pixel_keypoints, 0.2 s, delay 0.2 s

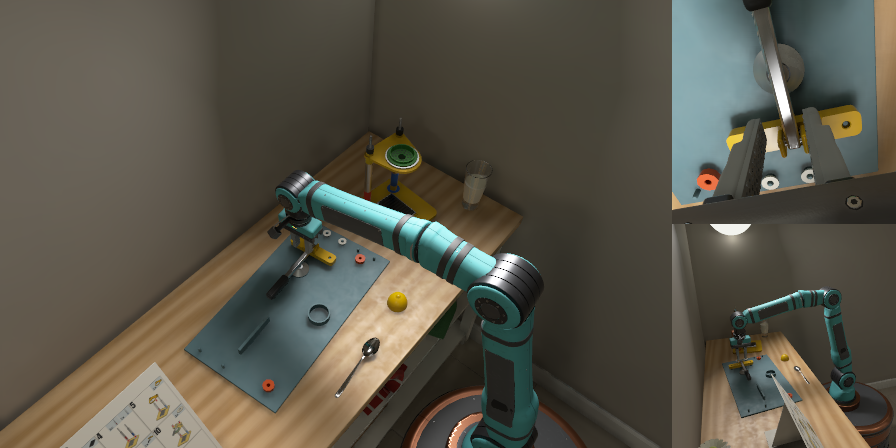R -92 59 1567, 2 62 78, -83 -43 36, 30. Base. Camera 1347, 0 -64 -77

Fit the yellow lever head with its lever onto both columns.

R464505521 B500500500
